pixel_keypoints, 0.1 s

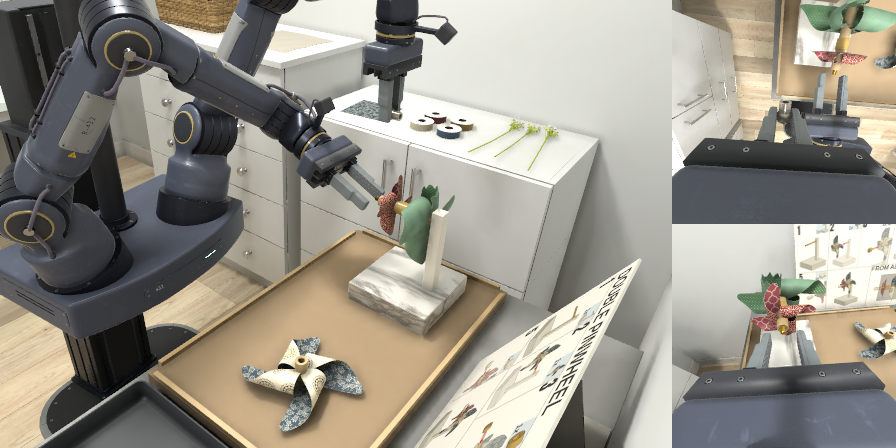R 56 -46 899, 70 67 -25, -62 39 -68, 36. L 93 -194 928, -3 86 51, -61 39 -69, 19. Base. Camera 600, 3 -86 -51

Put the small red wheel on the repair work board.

R489393492548452492529470492 L558227500549335507555331493 B500500500
